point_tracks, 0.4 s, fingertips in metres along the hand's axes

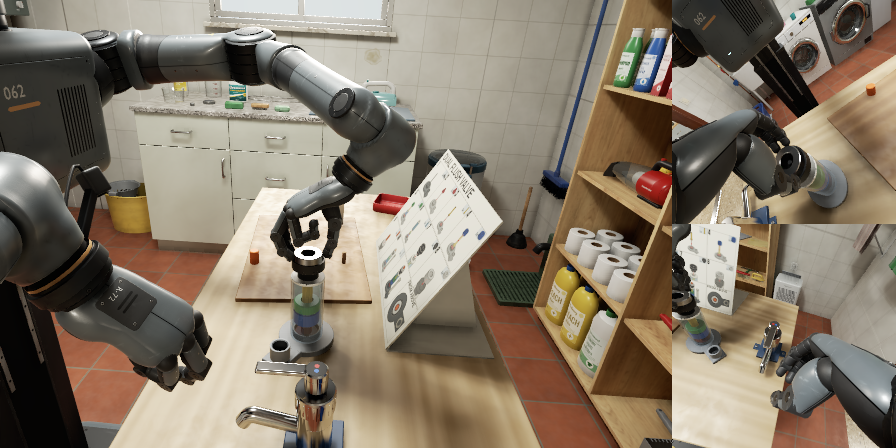R -180 141 458, -17 67 72, 95 32 -7, 22, tips 17 28 124, 25 66 125, 6 66 125, -13 40 67. L -44 41 702, -5 91 42, 100 2 8, 45, tips 16 -17 124, 26 -78 125, 6 -78 125, -13 -42 57. Base. Camera 520, 5 -91 -42
0: (151.8, 292.8, 0.372)
1: (149.2, 347.9, 0.460)
2: (184.9, 361.1, 0.457)
3 thumb: (0.017, 0.028, 0.124)
4 index: (0.025, 0.066, 0.125)
5 middle: (0.006, 0.066, 0.125)
6 ring: (-0.013, 0.040, 0.067)
10: (309.9, 178.8, 0.652)
11: (327.6, 248.4, 0.704)
12: (288.3, 247.9, 0.699)
13 thumb: (0.016, -0.017, 0.124)
14 index: (0.026, -0.078, 0.125)
15 middle: (0.006, -0.078, 0.125)
16 ring: (-0.013, -0.042, 0.057)
base: (0.000, 0.000, 0.000)

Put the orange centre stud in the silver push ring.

0: (152.0, 292.5, 0.372)
1: (149.2, 347.6, 0.460)
2: (185.0, 360.8, 0.457)
4 index: (0.026, 0.067, 0.125)
10: (309.7, 177.4, 0.651)
11: (328.1, 247.2, 0.704)
12: (287.5, 246.6, 0.699)
13 thumb: (0.016, -0.018, 0.124)
14 index: (0.027, -0.078, 0.125)
16 ring: (-0.013, -0.040, 0.067)
